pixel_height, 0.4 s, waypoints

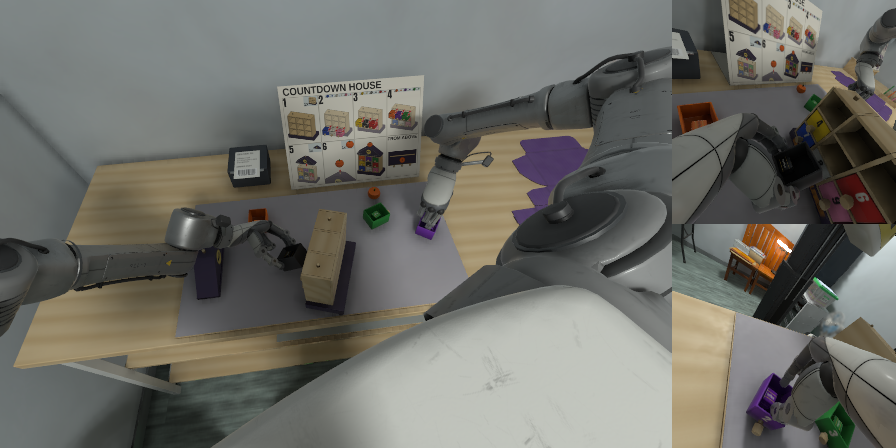R 261 697 497, -2 100 1, -44 0 -90, 14, tips 15 29 134, 16 72 135, 7 47 73, -11 45 65. L -126 686 378, 70 56 -44, -30 -32 -90, 45, tips 13 -20 134, 26 -80 135, 7 -81 135, -11 -45 62. Base. Head -33 55. Camera 757, 0 82 57, 100 0 0

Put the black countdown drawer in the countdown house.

R430218060500500500501t500499500i500499500m500500499r500500500 L283251092522505521486t501476495i499511498m499512497r499498498 B500500500
